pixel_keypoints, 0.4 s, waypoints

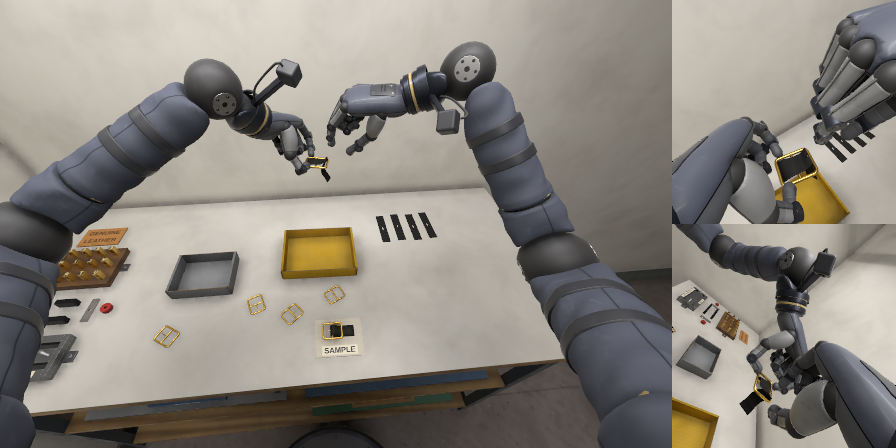R 11 -149 491, -40 47 79, -90 -35 -25, 12, tips 15 28 125, 15 65 125, 6 43 75, -10 40 66, -21 39 59. L -52 -122 535, 43 69 59, -14 69 -71, 20, tips 18 -22 107, 17 -71 108, 6 -44 67, -10 -42 59, -21 -40 54. Base. Head 0 46. Camera 620, 0 -69 -72

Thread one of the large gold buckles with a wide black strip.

R539362441522404498503394496t500501500i500500500m500500500r500500500l500500500 L442327498473415508476405489t499498499i501505499m500499499r500500499l501500500 B500500500 E500498
